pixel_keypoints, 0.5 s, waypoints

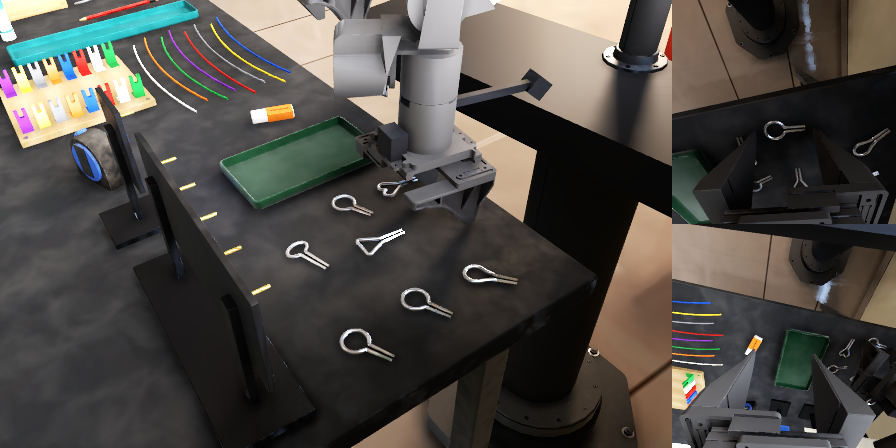R 4 -264 776, 0 77 64, 63 50 -60, 75. L 134 -33 702, 2 76 65, 43 57 -69, 75. Camera 453, -5 -76 -65

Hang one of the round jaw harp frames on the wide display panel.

L627323500631482516600439485
